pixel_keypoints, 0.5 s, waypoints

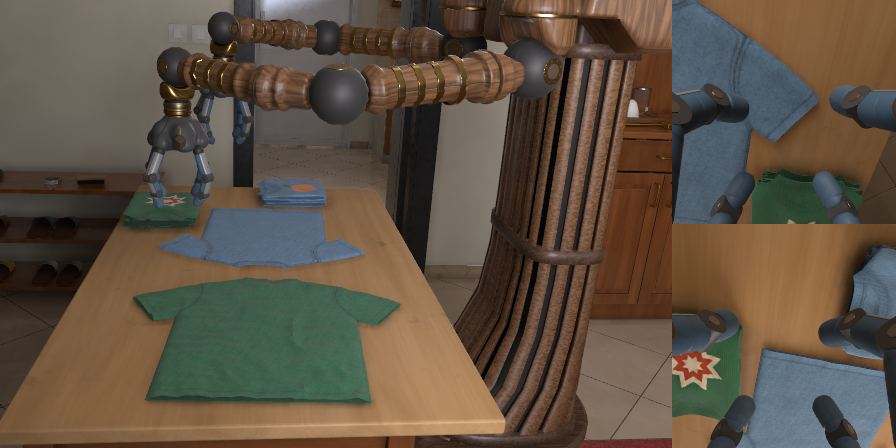R -308 -245 1857, -5 94 32, 87 20 -46, 95, tips 0 -63 179, 52 0 179, 0 52 179, -52 0 179. L -354 -68 1529, -5 94 32, -50 25 -83, 96, tips 0 63 179, 52 0 179, 0 -52 179, -52 0 179. Base. Camera 584, 5 -94 -33

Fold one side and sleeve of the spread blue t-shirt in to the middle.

R388308497375372486400376508t500525500i482500500m500482500r518500500 L342380503331463515354452492t500475500i482500500m500518500r518500500 B500500500
